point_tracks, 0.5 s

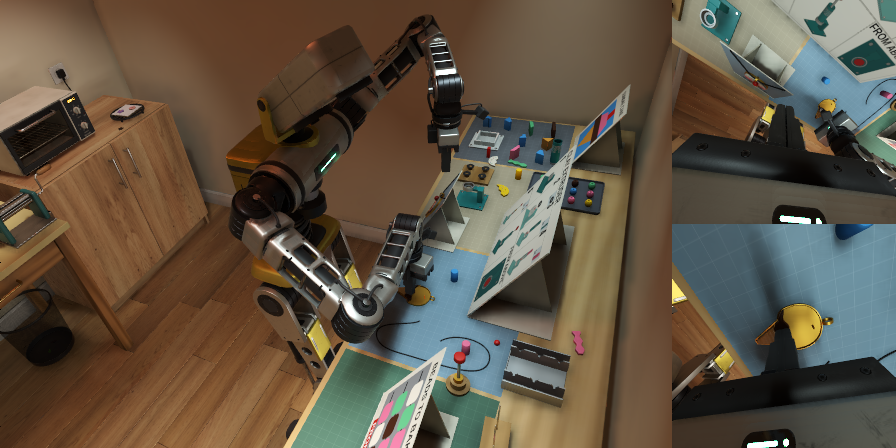R 191 167 1276, 12 77 63, 83 27 -49, 0. L 276 -146 1242, 12 76 64, -8 65 -76, 0. Base. Camera 982, -12 -76 -64
0: (407.7, 254.1, 1.200)
1: (405.5, 286.5, 1.281)
2: (412.5, 289.1, 1.271)
10: (445.9, 122.6, 1.166)
11: (445.2, 167.3, 1.235)
12: (444.5, 162.9, 1.250)
base: (0.000, 0.000, 0.000)

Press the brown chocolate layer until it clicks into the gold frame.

0: (407.8, 254.1, 1.200)
1: (405.6, 286.4, 1.281)
2: (412.7, 289.0, 1.271)
10: (446.6, 122.4, 1.165)
11: (445.9, 167.8, 1.232)
12: (445.0, 162.3, 1.251)
